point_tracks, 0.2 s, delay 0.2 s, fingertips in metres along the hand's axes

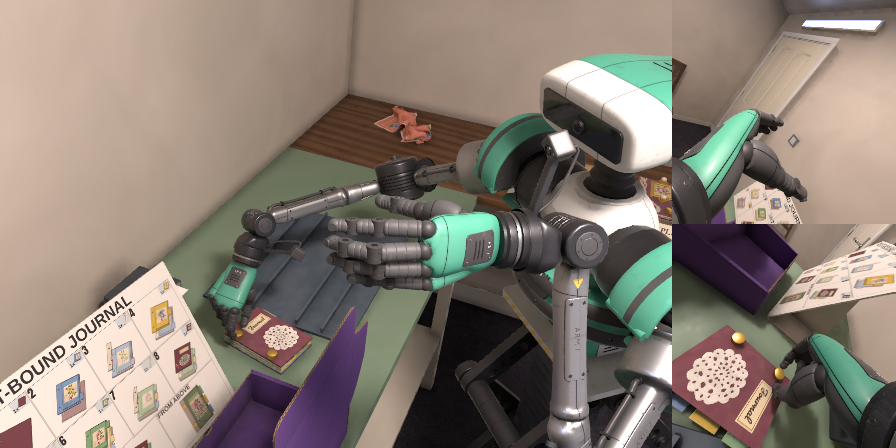R -198 213 1333, -6 82 57, -43 49 -75, 14, tips 14 27 124, 16 67 125, 6 45 63, -10 42 56, -22 42 51. L 29 -8 675, -90 -20 39, 44 -28 86, 96, tips 15 12 123, 21 -106 124, 4 -106 125, -13 -107 122, -28 -104 102. Base. Camera 979, 6 -83 -56
0: (236.2, 282.1, 1.265)
1: (242.4, 322.2, 1.346)
2: (233.2, 332.5, 1.320)
3 thumb: (0.014, 0.027, 0.124)
4 index: (0.016, 0.067, 0.125)
5 middle: (0.006, 0.045, 0.063)
6 ring: (-0.010, 0.042, 0.056)
7 little: (-0.022, 0.042, 0.051)
10: (477.2, 239.8, 0.628)
11: (384.1, 201.3, 0.725)
12: (338.9, 231.4, 0.626)
13 thumb: (0.015, 0.012, 0.123)
14 index: (0.021, -0.106, 0.124)
15 middle: (0.004, -0.106, 0.125)
16 ring: (-0.013, -0.107, 0.122)
17 little: (-0.028, -0.104, 0.102)
base: (0.000, 0.000, 0.000)

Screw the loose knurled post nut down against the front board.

0: (235.8, 284.1, 1.263)
1: (237.7, 324.1, 1.344)
2: (236.3, 335.6, 1.316)
3 thumb: (0.015, 0.027, 0.124)
5 middle: (0.006, 0.044, 0.067)
6 ring: (-0.010, 0.042, 0.059)
7 little: (-0.021, 0.040, 0.053)
10: (477.0, 240.0, 0.628)
11: (383.9, 201.5, 0.725)
12: (338.6, 231.6, 0.626)
